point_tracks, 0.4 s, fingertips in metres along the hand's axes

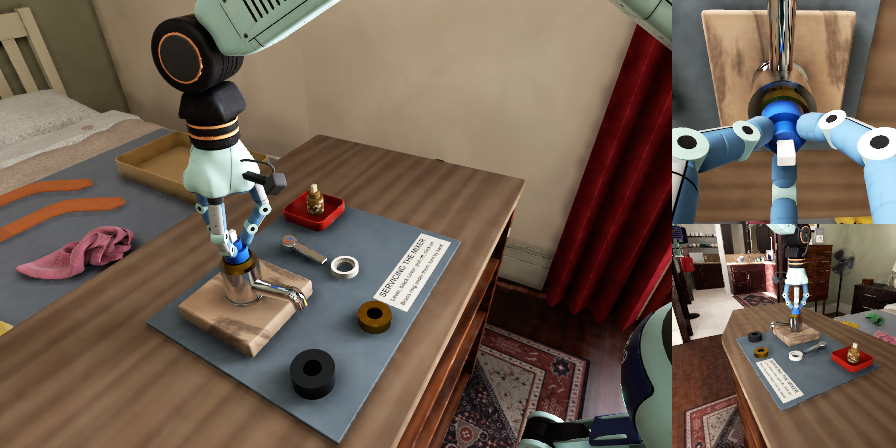R -147 22 574, 0 83 56, -88 26 -39, 20, tips 0 -16 146, 17 9 147, -16 10 147. Base. Camera 487, -4 -81 -58
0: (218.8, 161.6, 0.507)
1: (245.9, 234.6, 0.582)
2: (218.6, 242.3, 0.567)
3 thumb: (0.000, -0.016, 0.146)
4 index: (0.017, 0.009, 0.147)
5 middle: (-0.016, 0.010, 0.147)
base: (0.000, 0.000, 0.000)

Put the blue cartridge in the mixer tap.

0: (220.9, 170.9, 0.515)
1: (242.5, 243.1, 0.587)
2: (225.7, 248.0, 0.577)
3 thumb: (0.000, -0.003, 0.140)
4 index: (-0.001, -0.001, 0.137)
5 middle: (0.002, -0.001, 0.136)
